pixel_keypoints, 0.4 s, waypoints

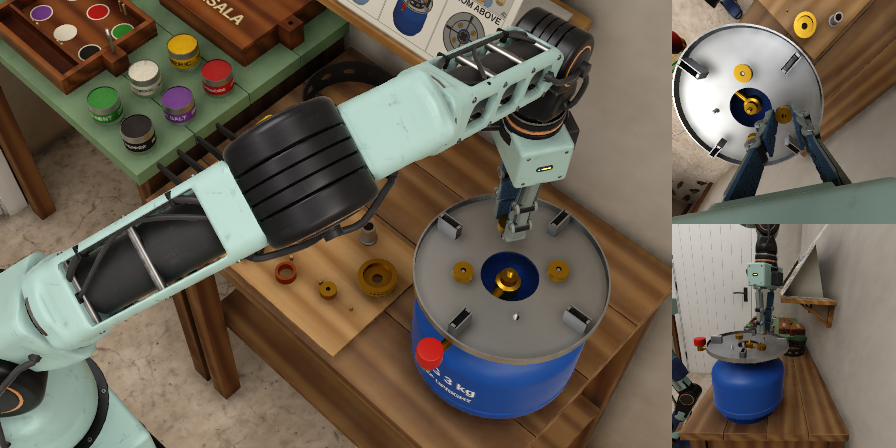R 214 -10 1159, 2 57 82, -23 -80 56, 24. Camera 1214, -2 -57 -82

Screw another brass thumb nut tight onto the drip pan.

R686397504675498510669479498
